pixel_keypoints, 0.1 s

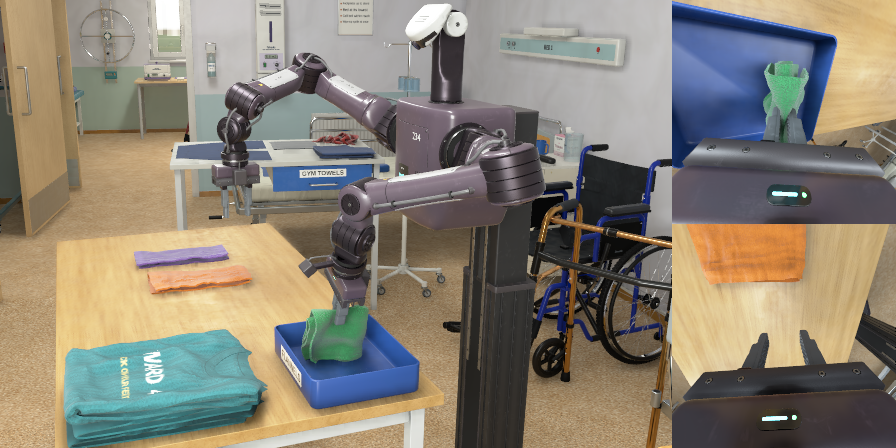R -249 -31 1847, -1 96 27, 92 -10 39, 44. L 5 187 1498, -13 81 57, -32 -58 75, 9. Base. Camera 1530, 0 -96 -27

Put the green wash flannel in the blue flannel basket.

R399410500 L514578488502638489506651492
